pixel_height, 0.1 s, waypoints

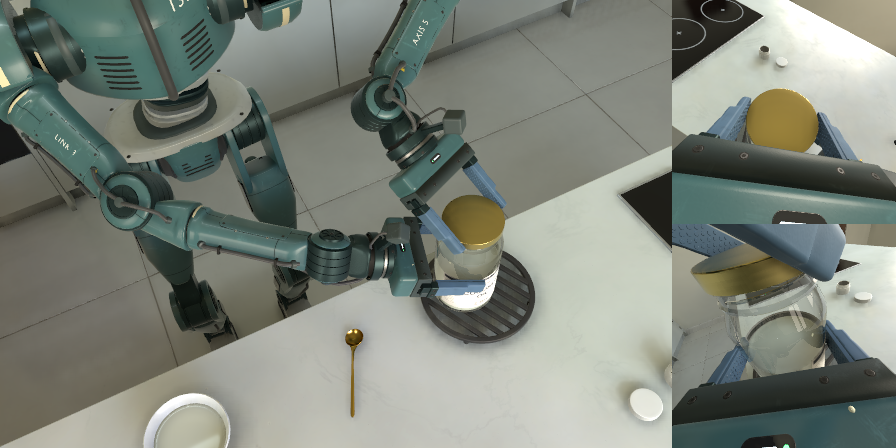R 125 809 515, 96 27 12, 13 -1 -99, 93. L 131 720 512, 60 59 -54, -68 1 -73, 85. Camera 920, -7 81 59, 100 8 0

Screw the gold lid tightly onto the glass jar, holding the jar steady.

R465255111500500500490 L475222198500500500492
